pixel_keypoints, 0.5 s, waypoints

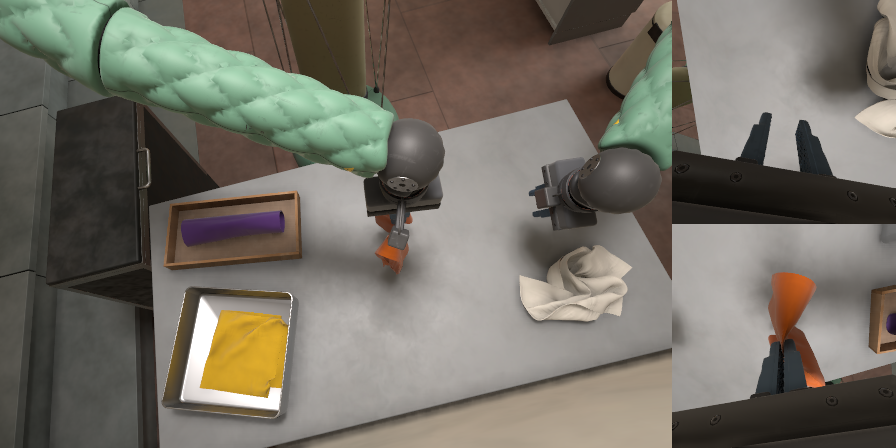R 110 -13 648, 10 34 93, -99 12 7, 3. L 386 -40 700, 4 8 100, 14 99 -9, 30. Base. Camera 830, -10 -35 -93

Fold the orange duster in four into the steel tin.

R533506462542541467526541469 L738451500703486500698448500 B500500500
